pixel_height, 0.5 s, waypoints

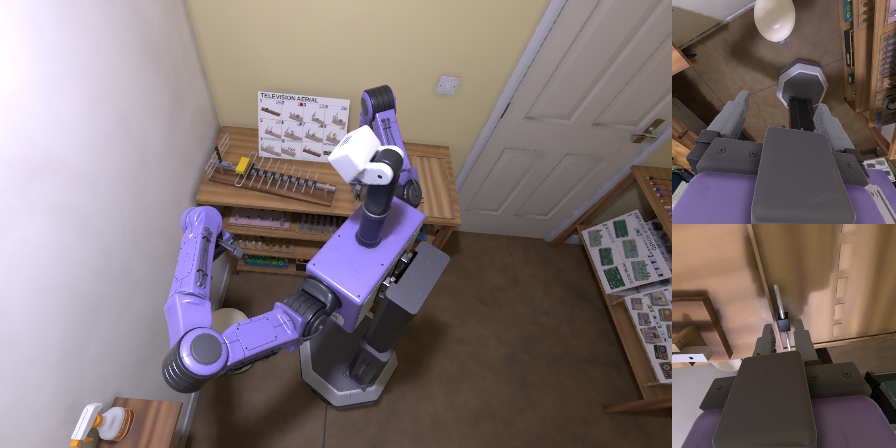R 171 1181 963, 0 100 0, 100 0 -7, 29. L -285 911 460, 0 100 0, 60 0 80, 94. Base. Camera 1233, 5 83 55, 100 -6 0

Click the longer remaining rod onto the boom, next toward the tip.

R357194032500500500500 L220261323 B500500500
